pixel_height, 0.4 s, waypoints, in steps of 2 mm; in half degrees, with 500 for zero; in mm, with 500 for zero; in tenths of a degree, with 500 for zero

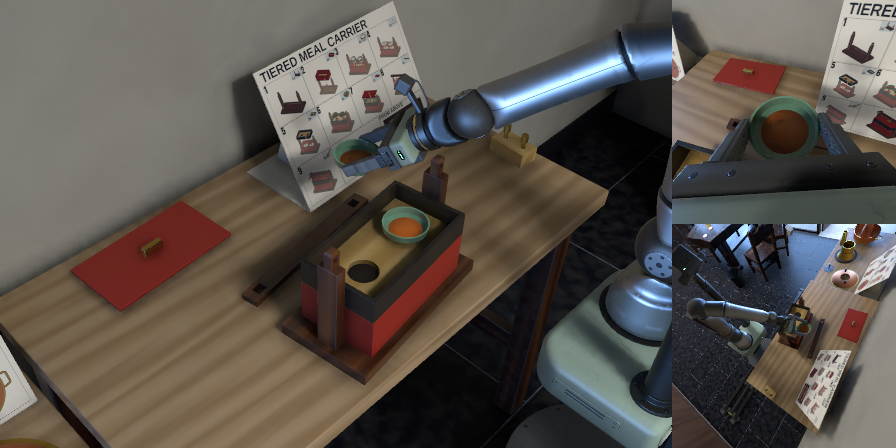R 50 830 1098, -77 57 27, 34 0 94, 82. Base. Camera 1849, 1 67 74, 100 -1 0

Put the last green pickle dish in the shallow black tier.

R363224497500521501490 B500500500
